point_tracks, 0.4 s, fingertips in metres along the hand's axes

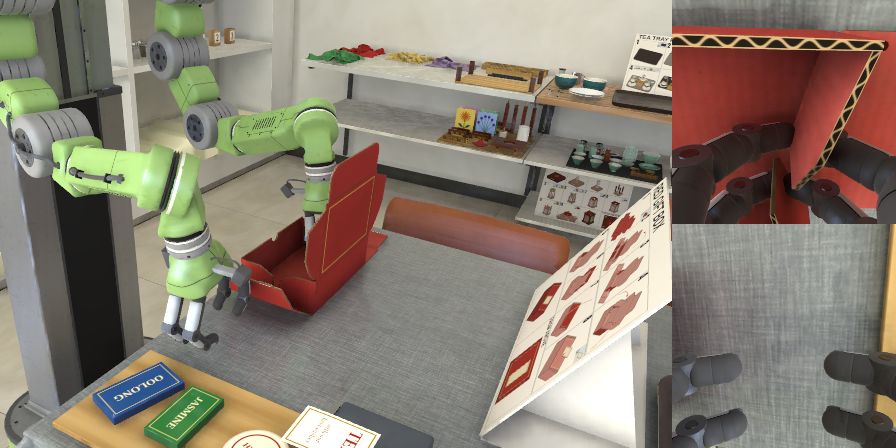R -176 151 860, 12 81 57, -45 56 -70, 44, tips 19 -30 130, 18 30 131, -18 30 131, -18 -30 130. L -11 53 1146, 10 93 35, 45 -36 82, 0, tips 20 13 146, 18 0 140, -18 -8 144, -18 7 143. Base. Camera 551, 6 -91 -42
0: (195.3, 262.6, 0.791)
1: (228.7, 310.9, 0.882)
2: (203.0, 340.4, 0.837)
3 thumb: (0.019, -0.030, 0.130)
4 index: (0.018, 0.030, 0.131)
5 middle: (-0.018, 0.030, 0.131)
6 ring: (-0.018, -0.030, 0.130)
10: (322.7, 191.8, 1.104)
11: (331.8, 247.7, 1.154)
12: (327.2, 251.7, 1.137)
13 thumb: (0.020, 0.013, 0.146)
14 index: (0.018, 0.000, 0.140)
15 middle: (-0.018, -0.008, 0.144)
16 ring: (-0.018, 0.007, 0.143)
base: (0.000, 0.000, 0.000)

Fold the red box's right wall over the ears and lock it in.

0: (217.4, 246.2, 0.837)
1: (250.3, 293.4, 0.926)
2: (227.3, 320.9, 0.883)
3 thumb: (0.019, -0.030, 0.131)
10: (322.5, 197.7, 1.113)
11: (330.5, 253.0, 1.163)
12: (325.9, 257.0, 1.146)
13 thumb: (0.020, -0.007, 0.136)
14 index: (0.018, 0.019, 0.129)
15 middle: (-0.018, 0.009, 0.137)
16 ring: (-0.018, -0.010, 0.136)
